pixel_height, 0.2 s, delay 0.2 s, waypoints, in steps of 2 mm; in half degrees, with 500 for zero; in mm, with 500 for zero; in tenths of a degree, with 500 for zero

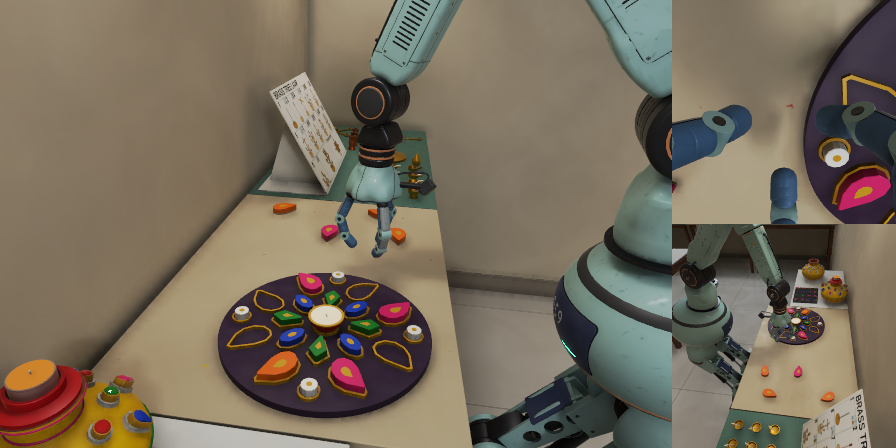R 72 375 726, -1 100 -1, -66 -1 -76, 45, tips 0 -31 146, 26 15 146, -26 15 147. Base. Camera 1209, 1 43 91, 100 -3 0

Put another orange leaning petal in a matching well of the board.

R381229417501495499500t500500500i500500500m500500500 B500500500
